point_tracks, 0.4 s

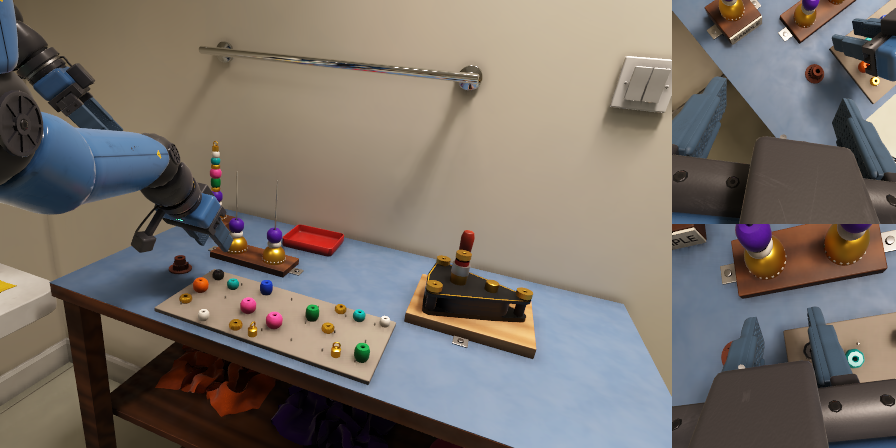R -224 28 772, 16 52 84, 93 22 -31, 40. L -404 -160 751, 52 68 51, 36 36 -86, 94. Camera 399, 10 -93 -36
0: (183.0, 201.4, 0.671)
1: (199.5, 234.6, 0.781)
2: (226.9, 242.1, 0.763)
10: (50.7, 75.5, 0.691)
11: (105.3, 139.8, 0.702)
12: (112.0, 128.1, 0.800)

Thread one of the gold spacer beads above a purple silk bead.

0: (151.8, 228.7, 0.592)
1: (177.6, 262.0, 0.701)
2: (202.5, 269.5, 0.685)
10: (50.8, 75.4, 0.691)
11: (105.5, 139.7, 0.703)
12: (112.1, 128.0, 0.801)
